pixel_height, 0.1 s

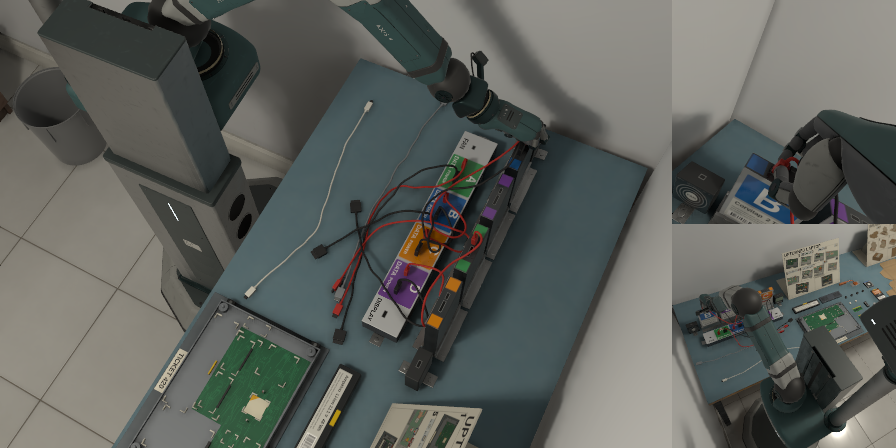R 274 1272 799, 27 96 12, 83 -17 -52, 0, tips 17 36 107, 19 53 110, 7 45 62. Base. Camera 1431, -7 89 45, 100 7 0

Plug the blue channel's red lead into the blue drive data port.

R525143147500499501500t505529479i507474474m500500501 B500500500
